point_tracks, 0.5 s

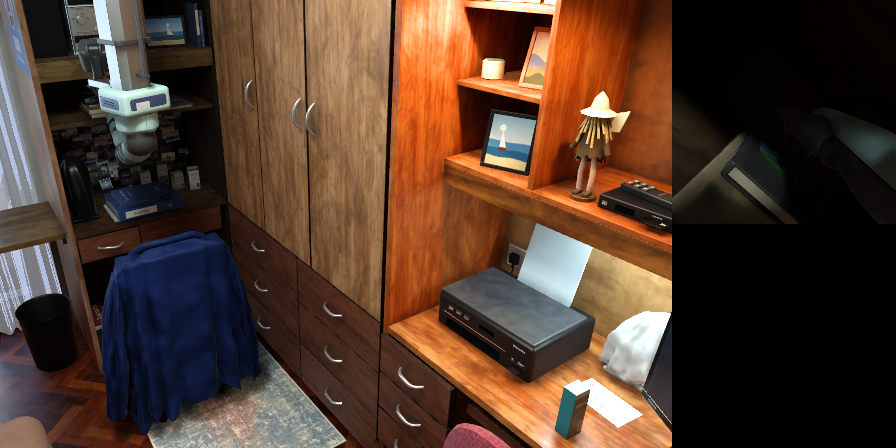R -1110 -576 2633, -26 41 87, -51 -83 24, 0, tips 65 96 79, 24 80 105, 5 84 111, -14 78 106, -33 68 91. Base. Camera 1146, 0 -90 -43
0: (93.4, 82.9, 2.528)
1: (97.1, 100.8, 2.631)
2: (95.3, 97.4, 2.635)
3: (0.065, 0.096, 0.079)
4: (0.024, 0.080, 0.105)
5: (0.005, 0.084, 0.111)
6: (-0.014, 0.078, 0.106)
7: (-0.033, 0.068, 0.091)
base: (0.000, 0.000, 0.000)

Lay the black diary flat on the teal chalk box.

0: (89.7, 81.6, 2.584)
1: (93.6, 99.4, 2.686)
2: (91.8, 96.2, 2.691)
3: (0.064, 0.096, 0.079)
6: (-0.014, 0.078, 0.105)
